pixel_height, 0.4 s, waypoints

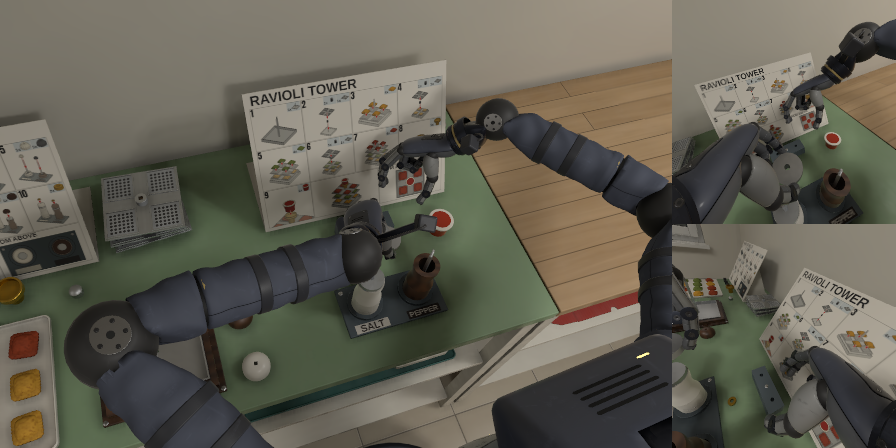R 194 863 611, -22 89 -40, -87 1 49, 64, tips 15 7 124, 24 86 125, 7 86 125, -10 40 66, -21 40 60. L 145 801 463, 44 89 11, 24 0 -97, 28, tips 15 -17 124, 15 -74 125, 6 -45 63, -10 -42 56, -22 -42 51. Base. Camera 1015, 6 85 52, 100 -7 0

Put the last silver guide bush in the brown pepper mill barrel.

R402188152500500500501i500500500m500500500r500500500l499500499 L433245194500511500485t502488498i501512498m500500500r500500500l500500500
